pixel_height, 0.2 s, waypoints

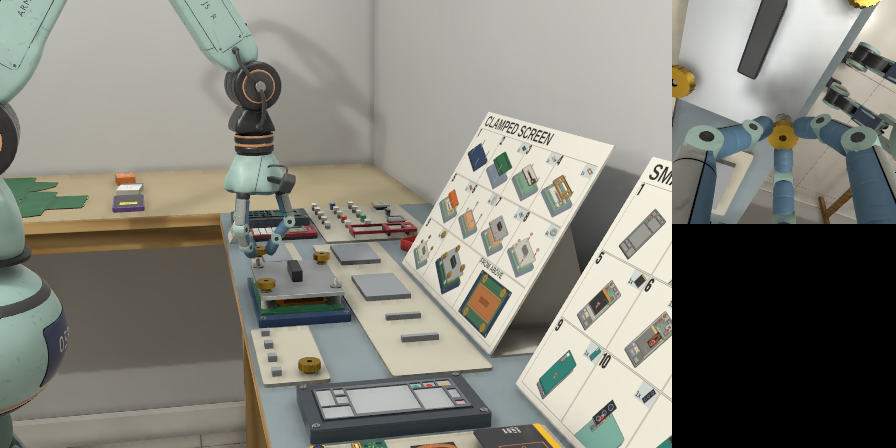R -125 336 1240, 0 100 0, -99 0 -12, 20, tips 0 -19 146, 15 9 145, -16 8 146. Base. Camera 410, 0 24 97, 100 1 0

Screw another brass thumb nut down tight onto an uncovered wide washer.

R257247072500500500485t500512494i487491492m513491492 B500500500
